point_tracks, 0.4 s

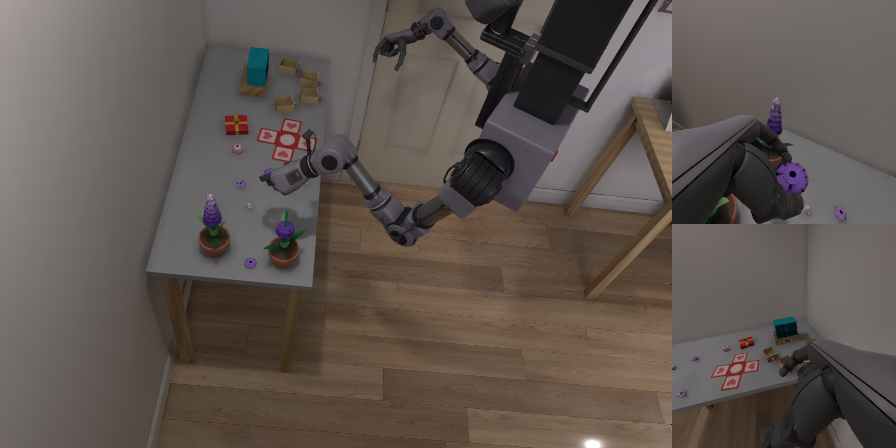R 178 -567 2043, -36 90 25, -86 -42 28, 45, tips 15 5 124, 24 87 126, 5 44 74, -11 40 66, -27 37 59. L -187 -139 1676, -47 -1 88, 75 -52 40, 27, tips 15 -15 124, 22 -68 125, 5 -45 63, -12 -42 56, -28 -39 51. Base. Camera 2296, 11 -58 -80
0: (398.5, 28.5, 2.013)
1: (393.7, 65.2, 2.034)
2: (377.3, 58.9, 2.052)
3: (0.015, 0.005, 0.124)
4: (0.024, 0.087, 0.126)
5: (0.005, 0.044, 0.074)
6: (-0.011, 0.040, 0.066)
7: (-0.027, 0.037, 0.059)
10: (286.8, 172.0, 1.570)
11: (276.5, 171.1, 1.685)
12: (263.6, 179.0, 1.666)
13: (0.015, -0.015, 0.124)
14: (0.022, -0.068, 0.125)
15: (0.005, -0.045, 0.063)
16: (-0.012, -0.042, 0.056)
17: (-0.028, -0.039, 0.051)
base: (0.000, 0.000, 0.000)

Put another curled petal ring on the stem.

0: (398.5, 28.5, 2.013)
1: (393.7, 65.2, 2.034)
2: (377.4, 59.0, 2.052)
4: (0.024, 0.088, 0.126)
5: (0.005, 0.044, 0.073)
7: (-0.027, 0.038, 0.059)
10: (306.4, 182.5, 1.503)
11: (285.2, 185.5, 1.606)
12: (278.6, 193.1, 1.591)
13: (0.017, -0.027, 0.122)
14: (0.021, -0.057, 0.122)
15: (0.005, -0.044, 0.063)
17: (-0.027, -0.040, 0.051)
